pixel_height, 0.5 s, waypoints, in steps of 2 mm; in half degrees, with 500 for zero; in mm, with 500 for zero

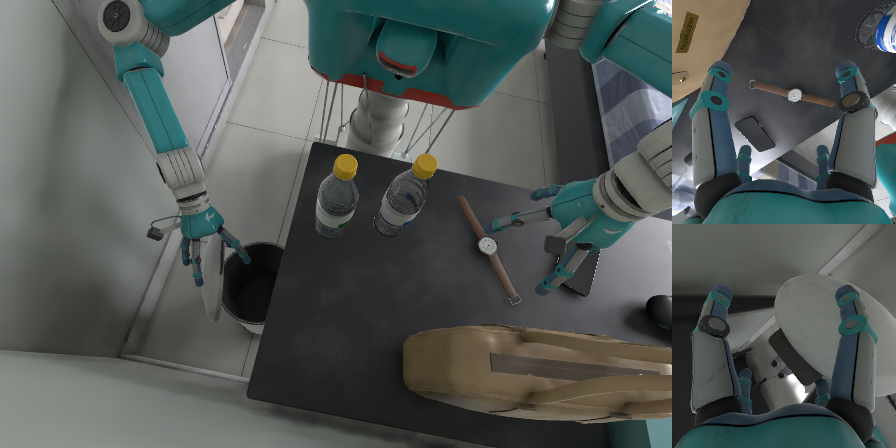R -181 739 222, 23 75 -62, 22 57 79, 126, tips 0 -73 123, 72 0 123, 0 69 125, -72 0 123. L 342 419 173, 0 100 1, -98 0 18, 126, tips 0 73 123, 73 0 123, 0 -73 123, -73 0 123. Camera 1348, 10 91 40, 99 -11 0

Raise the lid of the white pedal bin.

R199260305511502503500t500500500i500500500m500503499r500500500 L540238465500500500500
